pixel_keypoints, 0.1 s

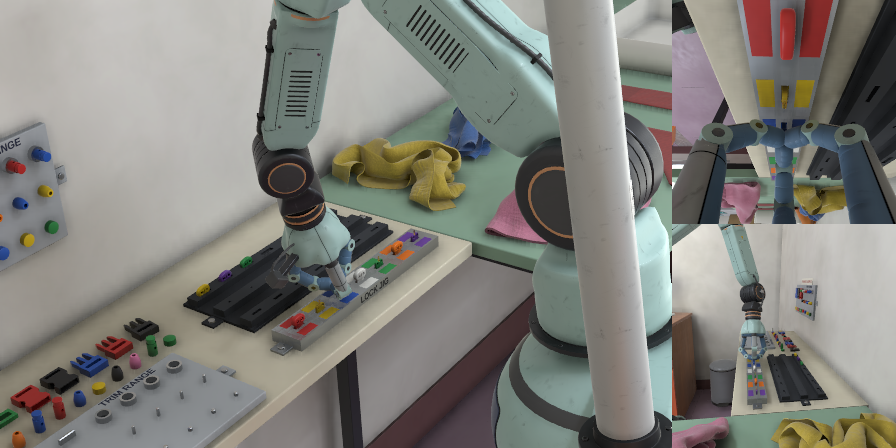R 0 92 1605, 27 69 67, -43 -54 72, 0, tips 0 -7 131, 5 5 131, -7 4 132. Base. Camera 855, -7 -88 -46

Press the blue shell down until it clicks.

R476509501503601501497589501t500501500i498499499m502499499 B500500500
